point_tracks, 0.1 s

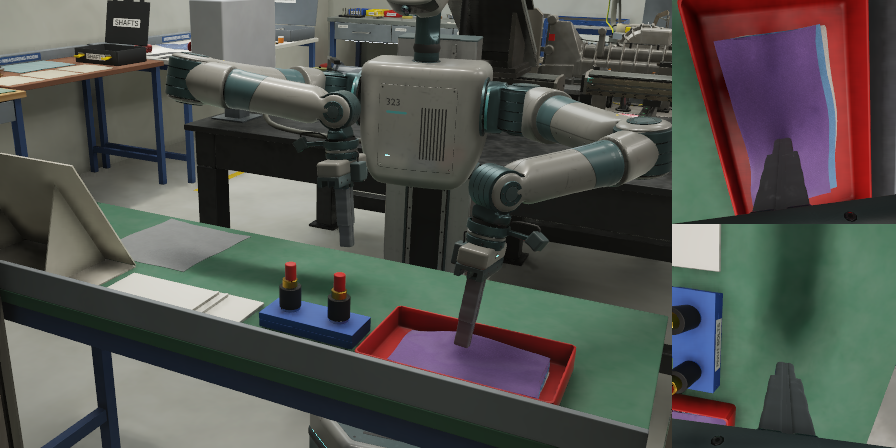R 22 32 1481, 6 97 22, 45 -23 86, 0. L 213 191 1238, -17 96 22, -44 12 -89, 0. Base. Camera 645, 1 -94 -34
0: (342.4, 180.0, 1.454)
1: (343.8, 240.5, 1.472)
2: (348.2, 238.0, 1.489)
10: (477.6, 269.4, 1.212)
11: (460.5, 339.0, 1.229)
12: (464.0, 335.9, 1.247)
base: (0.000, 0.000, 0.000)

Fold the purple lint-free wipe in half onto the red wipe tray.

0: (341.5, 180.1, 1.455)
1: (342.8, 240.5, 1.474)
2: (347.3, 237.8, 1.491)
10: (478.4, 272.5, 1.219)
11: (461.2, 341.7, 1.236)
12: (465.0, 338.3, 1.255)
